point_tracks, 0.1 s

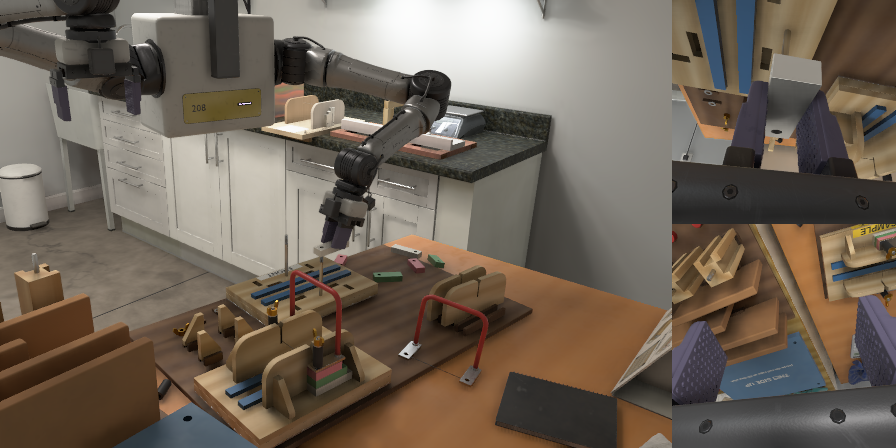R -367 -179 939, -3 93 36, 80 -19 56, 94. L -4 38 1364, -28 94 17, 66 32 -68, 24. Base. Camera 698, 3 -93 -36
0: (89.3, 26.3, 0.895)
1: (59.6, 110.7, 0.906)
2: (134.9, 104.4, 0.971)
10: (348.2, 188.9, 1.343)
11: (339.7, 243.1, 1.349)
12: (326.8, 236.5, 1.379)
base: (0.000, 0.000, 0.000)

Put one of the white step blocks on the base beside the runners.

0: (89.3, 26.2, 0.895)
1: (59.6, 110.7, 0.906)
2: (134.8, 104.3, 0.971)
10: (347.9, 191.5, 1.345)
11: (336.0, 243.8, 1.359)
12: (329.9, 240.7, 1.373)
